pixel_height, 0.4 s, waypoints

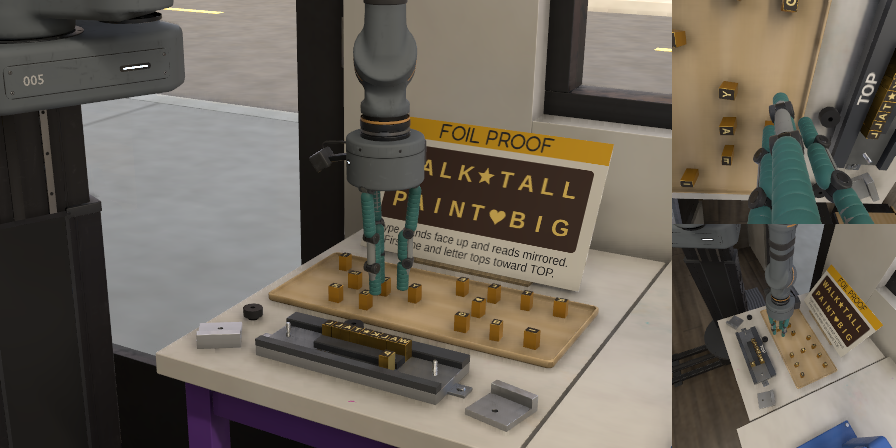R 62 529 1263, 1 100 0, 35 0 -94, 29. Camera 587, 0 34 94, 100 1 0

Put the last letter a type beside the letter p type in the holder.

R388264050500531501499
